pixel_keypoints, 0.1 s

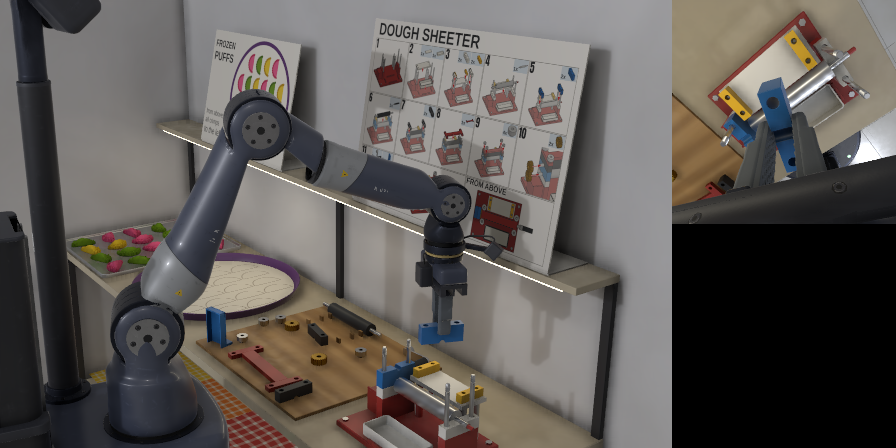R 181 172 1576, 0 95 30, 22 30 -93, 17. Base. Camera 1669, 0 -95 -31

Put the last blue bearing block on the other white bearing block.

R620566469612662467621671472 B500500500
